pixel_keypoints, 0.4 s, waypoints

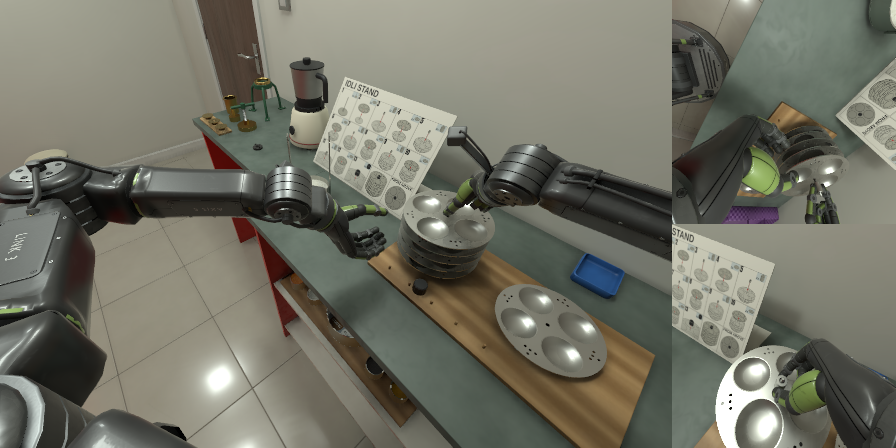R 244 -36 590, -30 48 82, 65 -53 55, 5, tips 15 33 124, 16 60 125, 7 45 62, -10 42 56, -22 42 51. L 84 -2 559, 89 -16 42, 16 -77 -62, 35, tips 15 -22 124, 21 -72 126, 4 -72 125, -12 -72 122, -27 -75 109. Base. Camera 545, 0 -73 -69

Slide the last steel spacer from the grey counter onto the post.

R661426499614485496620474502t501497500i500504500m500500500r500499500l500500500 L512552451571516455561550463t500500500i500500500m500500500r500500500l500500500 B500500500
